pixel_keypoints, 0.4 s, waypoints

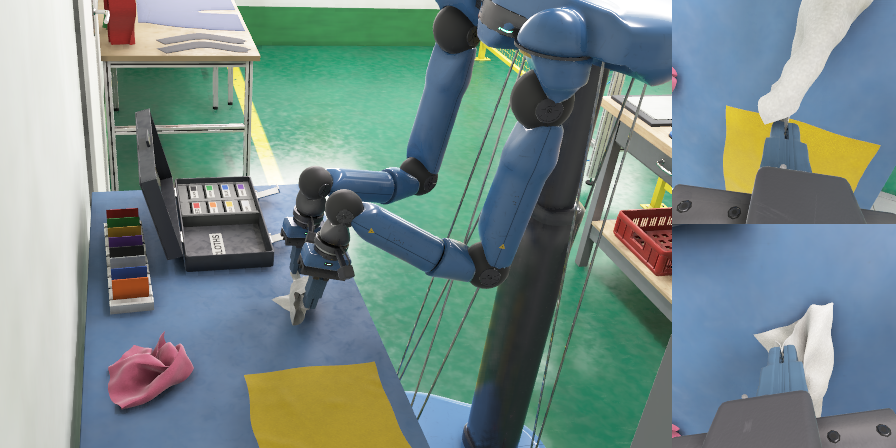R -93 100 1851, -21 85 47, 92 2 38, 2. L -53 158 1647, -31 84 44, 93 17 33, 2. Base. Camera 1102, 8 -86 -50

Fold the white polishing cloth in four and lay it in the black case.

R470459490447524486459527487 L489517487469590484457585481 B500500500
